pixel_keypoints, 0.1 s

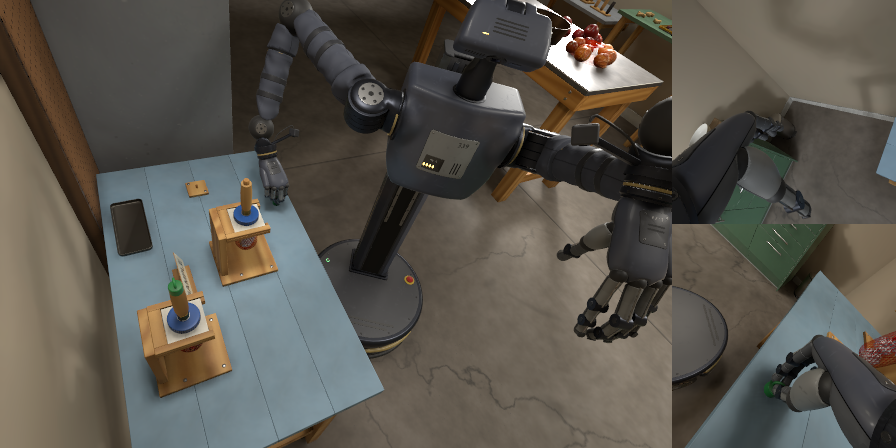R -186 -85 1188, -19 63 76, 51 72 -47, 0, tips 15 39 124, 24 53 126, 6 54 125, -10 40 66, -21 39 59. L 321 87 501, -19 62 76, 16 -74 65, 96, tips 15 12 123, 21 -106 124, 4 -106 125, -13 -107 122, -28 -104 102. Base. Camera 915, 19 -62 -76

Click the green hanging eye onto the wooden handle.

R444416499t502513495i499495498m499495498r500500497l501500497 L810515500 B500500500
